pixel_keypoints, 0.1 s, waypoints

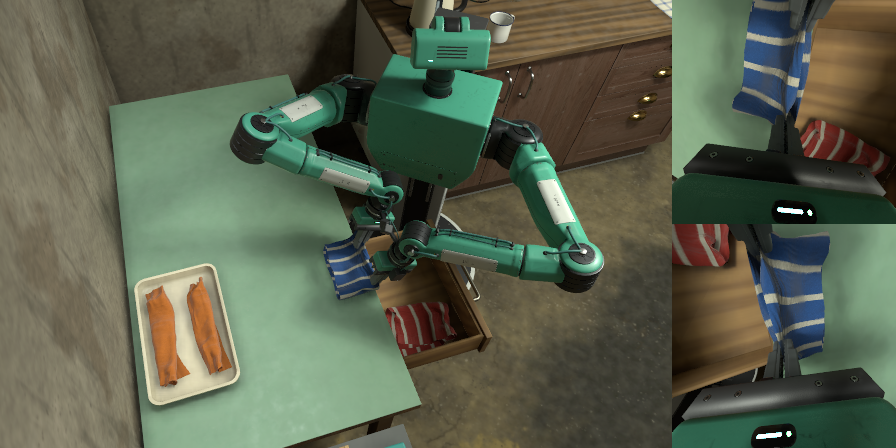R 66 55 1581, -34 72 60, -87 -1 -49, 4. L 109 152 1510, -41 55 73, 87 -1 49, 2. Base. Camera 2139, 2 -60 -80

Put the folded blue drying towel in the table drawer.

R541480502530526503520526500 L564548502544580500540581503 B500500500
